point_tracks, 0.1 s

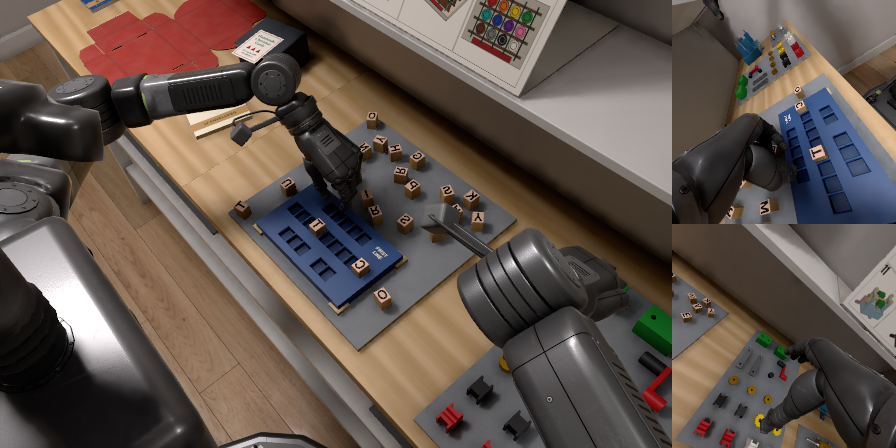R 227 99 626, 11 60 79, 77 -55 32, 96, tips 15 -12 123, 21 106 124, 4 106 125, -13 107 122, -28 104 102. L -2 -41 989, 11 61 78, -74 -48 47, 13, tips 15 -27 124, 16 -67 126, 6 -43 71, -10 -42 62, -22 -40 55. Base. Camera 1612, -11 -60 -79
0: (572.4, 252.3, 0.532)
1: (511.7, 349.7, 0.608)
2: (583.2, 284.0, 0.645)
3: (0.015, -0.012, 0.123)
4: (0.021, 0.106, 0.124)
5: (0.004, 0.106, 0.125)
6: (-0.013, 0.107, 0.122)
7: (-0.028, 0.104, 0.102)
10: (325.4, 147.7, 0.895)
11: (326.6, 194.1, 0.997)
12: (341.1, 203.2, 0.981)
13: (0.015, -0.027, 0.124)
14: (0.016, -0.067, 0.126)
15: (0.006, -0.043, 0.071)
16: (-0.010, -0.042, 0.062)
17: (-0.022, -0.040, 0.055)
base: (0.000, 0.000, 0.000)

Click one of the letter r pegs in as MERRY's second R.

0: (572.9, 252.2, 0.532)
1: (512.0, 349.6, 0.608)
2: (583.4, 284.0, 0.645)
10: (354.4, 128.9, 0.910)
11: (352.0, 176.9, 1.012)
12: (368.6, 183.6, 0.998)
13: (0.016, -0.027, 0.124)
14: (0.015, -0.067, 0.126)
15: (0.007, -0.044, 0.074)
16: (-0.010, -0.040, 0.064)
17: (-0.021, -0.039, 0.059)
